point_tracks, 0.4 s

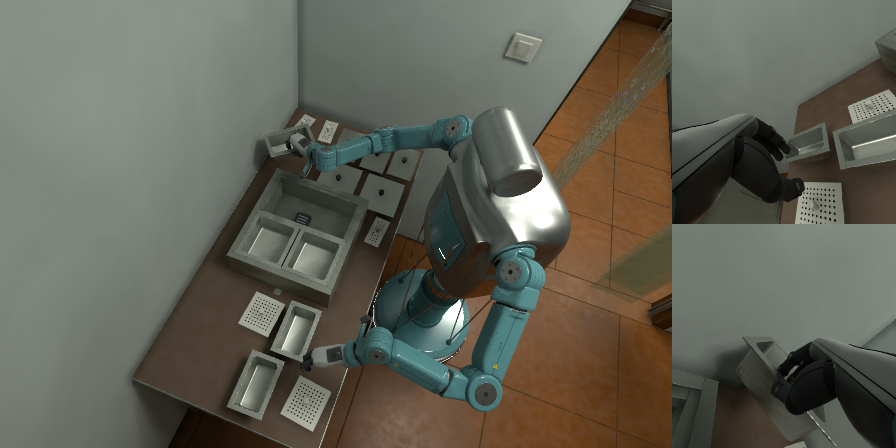R -156 -271 1588, -29 12 95, -52 -85 -5, 0, tips 19 44 121, 24 57 122, 4 53 117. L -50 386 1189, -27 52 81, 95 1 31, 39, tips 15 -20 124, 21 -74 125, 4 -73 125. Base. Camera 1426, 7 -51 -86
0: (299.8, 139.8, 1.474)
1: (294.3, 152.0, 1.589)
2: (291.4, 147.4, 1.588)
3: (0.019, 0.044, 0.121)
4: (0.024, 0.057, 0.122)
5: (0.004, 0.053, 0.117)
10: (328.1, 350.3, 1.091)
11: (327.2, 361.6, 1.198)
12: (306.6, 363.5, 1.180)
13: (0.015, -0.020, 0.124)
14: (0.021, -0.074, 0.125)
15: (0.004, -0.073, 0.125)
base: (0.000, 0.000, 0.000)

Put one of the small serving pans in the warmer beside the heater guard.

0: (303.5, 147.9, 1.446)
1: (295.1, 161.7, 1.556)
2: (291.0, 157.8, 1.553)
3: (0.019, 0.077, 0.098)
4: (0.020, 0.038, 0.111)
5: (0.005, 0.037, 0.105)
10: (328.1, 350.5, 1.091)
11: (327.2, 361.7, 1.198)
12: (306.6, 363.6, 1.180)
13: (0.015, -0.019, 0.124)
15: (0.004, -0.073, 0.124)
